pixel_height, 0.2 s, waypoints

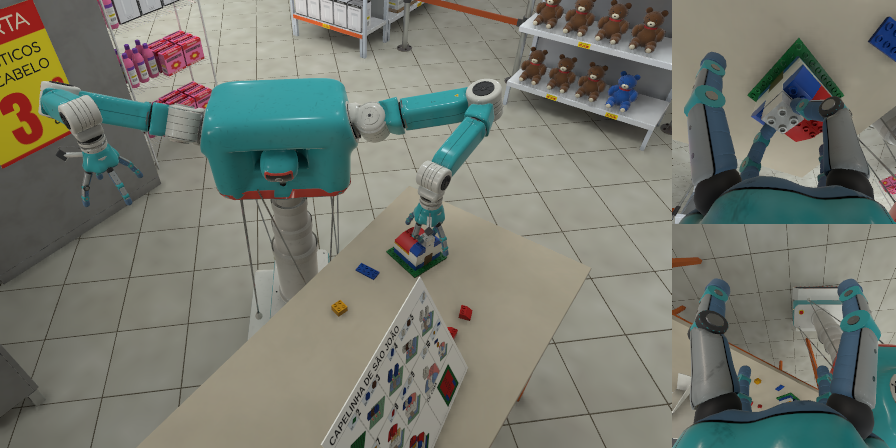R -583 811 975, 0 100 0, 69 0 72, 126, tips 0 -73 123, 72 0 123, 0 72 123, -72 0 123. L 222 1033 995, 1 100 -1, -81 0 -58, 25, tips 0 18 122, 76 0 122, 0 -20 122, -77 0 121. Base. Camera 1137, -2 70 71, 100 3 0

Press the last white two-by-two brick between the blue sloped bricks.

R112187326500499500500i500500500m500500500r500500500 L425239092500499500485t500476485i500500500m500535476r500500500 B500500500
